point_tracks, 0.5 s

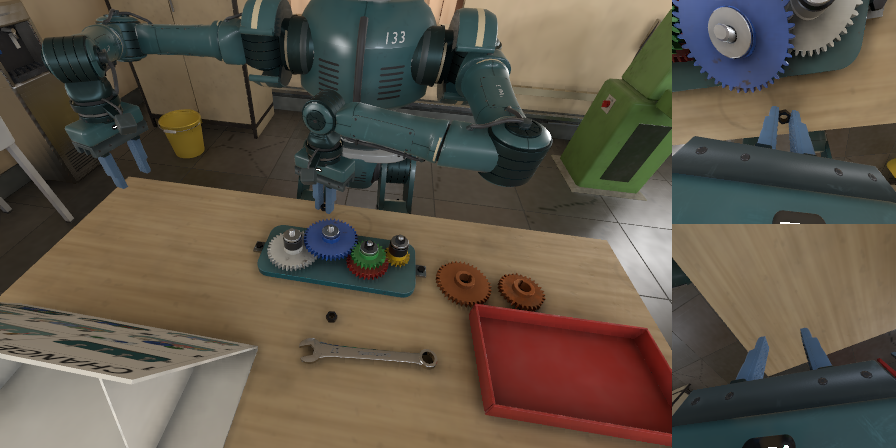R -398 -98 635, -3 71 70, -40 63 -66, 46. L -25 -41 700, -2 72 70, -86 -37 35, 16. Base. Camera 502, 3 -72 -69
0: (102.0, 114.5, 0.551)
1: (144.4, 164.1, 0.657)
2: (116.8, 182.1, 0.613)
10: (323.5, 156.0, 0.616)
11: (316.5, 201.1, 0.706)
12: (330.7, 206.9, 0.693)
base: (0.000, 0.000, 0.000)

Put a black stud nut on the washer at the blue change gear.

0: (101.9, 114.2, 0.551)
1: (144.4, 163.9, 0.657)
2: (116.8, 181.9, 0.613)
10: (327.4, 143.4, 0.548)
11: (319.3, 199.1, 0.629)
12: (334.0, 197.5, 0.634)
